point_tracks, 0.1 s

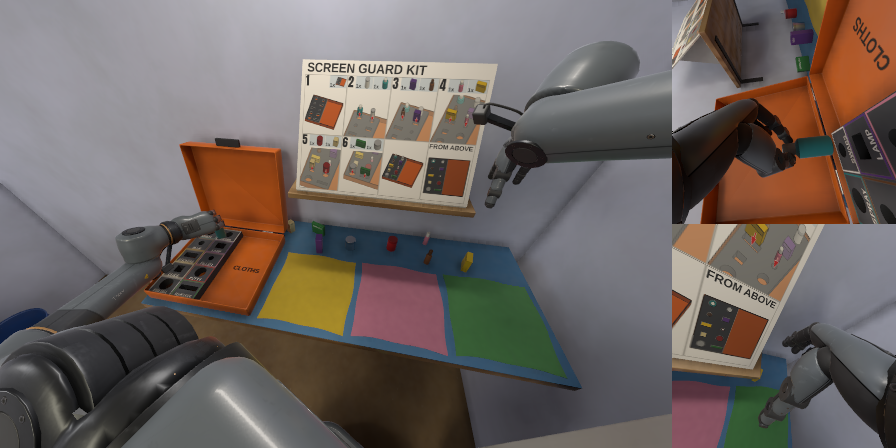R 328 -76 461, 0 74 67, 57 -55 61, 96, tips 17 -13 122, 29 106 123, 6 107 125, -18 107 121. L -400 -7 744, -12 -20 97, -95 30 -5, 4, tips 17 -31 124, 25 -59 125, 6 -45 63, -14 -43 57. Base. Head 35 42. Camera 629, 0 -74 -67
0: (528.2, 126.1, 0.380)
1: (490.3, 200.0, 0.425)
2: (498.2, 174.5, 0.496)
3: (0.017, -0.013, 0.122)
4: (0.029, 0.106, 0.123)
5: (0.006, 0.107, 0.125)
6: (-0.018, 0.107, 0.121)
10: (197.1, 229.3, 0.628)
11: (211.0, 222.1, 0.744)
12: (218.2, 219.9, 0.745)
13: (0.017, -0.031, 0.124)
14: (0.025, -0.059, 0.125)
15: (0.006, -0.045, 0.063)
16: (-0.014, -0.043, 0.057)
base: (0.000, 0.000, 0.000)
head: (0.610, 0.733)

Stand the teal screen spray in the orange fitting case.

0: (528.2, 126.2, 0.380)
1: (490.2, 200.1, 0.426)
2: (498.2, 174.6, 0.496)
10: (190.3, 225.2, 0.644)
11: (205.3, 218.6, 0.760)
12: (211.1, 216.8, 0.761)
13: (0.020, -0.042, 0.121)
14: (0.024, -0.048, 0.121)
16: (-0.013, -0.043, 0.057)
